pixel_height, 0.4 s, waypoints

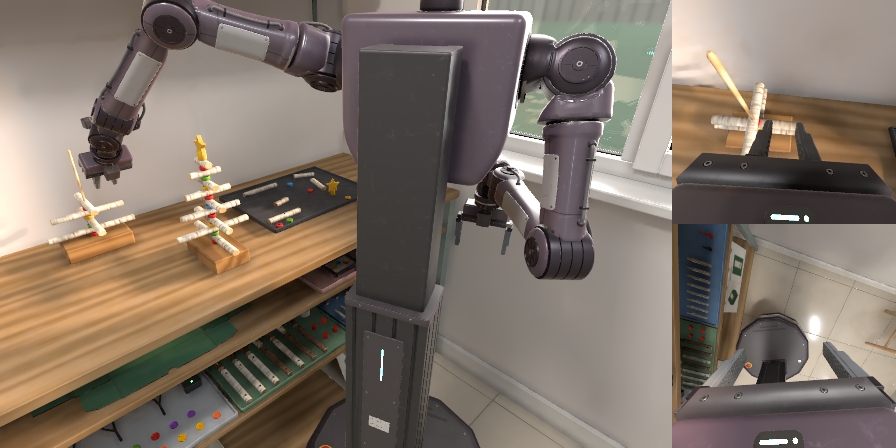R 386 588 987, 0 100 0, 90 0 -43, 110. L -621 416 1049, -45 75 48, 73 0 68, 32. Base. Camera 611, -1 47 88, 100 1 0

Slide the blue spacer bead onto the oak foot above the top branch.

R479244023 L159161207499519500500 B500500500
